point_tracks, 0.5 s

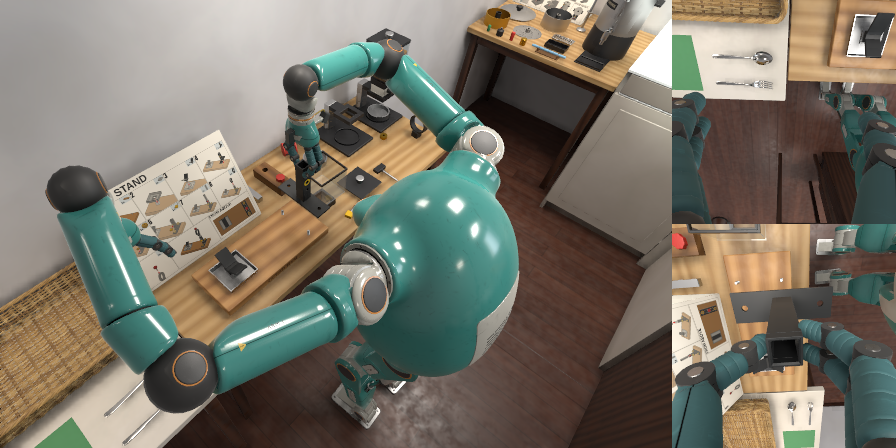R -83 -143 1026, -4 62 78, 74 55 -40, 22, tips 0 -19 145, 12 20 147, -12 20 146. L -376 96 770, -4 61 79, 68 -57 47, 126, tips 0 75 145, 12 -74 147, -12 -74 147. Base. Camera 1059, 4 -62 -79
0: (300.8, 126.9, 0.932)
1: (296.0, 161.6, 1.034)
2: (307.8, 169.8, 1.018)
3: (0.000, -0.019, 0.145)
4: (0.012, 0.020, 0.147)
5: (-0.012, 0.020, 0.146)
10: (108.6, 236.7, 0.675)
11: (168.1, 250.9, 0.804)
12: (97.2, 299.6, 0.736)
13: (0.000, 0.075, 0.145)
14: (0.012, -0.074, 0.147)
15: (-0.012, -0.074, 0.147)
base: (0.000, 0.000, 0.000)

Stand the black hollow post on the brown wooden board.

0: (292.9, 137.3, 0.976)
1: (291.0, 171.0, 1.075)
2: (298.2, 176.1, 1.065)
3: (0.000, 0.006, 0.132)
4: (0.012, -0.003, 0.137)
5: (-0.012, -0.002, 0.137)
10: (108.4, 236.9, 0.675)
11: (167.9, 251.0, 0.804)
12: (97.0, 299.8, 0.736)
